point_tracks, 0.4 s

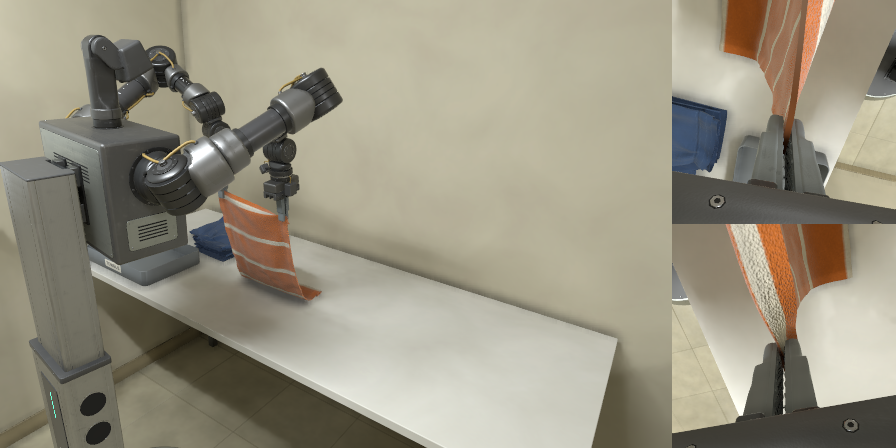R -160 -23 1460, 1 91 41, 56 -34 75, 4. L -372 -99 1585, 0 91 41, -56 34 -75, 4. Base. Camera 850, 4 -93 -36
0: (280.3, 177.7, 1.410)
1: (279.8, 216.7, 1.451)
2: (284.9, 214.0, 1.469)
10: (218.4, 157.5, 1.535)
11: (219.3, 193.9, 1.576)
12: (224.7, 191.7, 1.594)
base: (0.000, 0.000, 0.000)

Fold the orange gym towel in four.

0: (274.2, 190.7, 1.400)
1: (273.4, 229.8, 1.438)
2: (277.8, 227.6, 1.453)
10: (212.0, 169.5, 1.523)
11: (212.1, 206.1, 1.561)
12: (218.2, 203.8, 1.581)
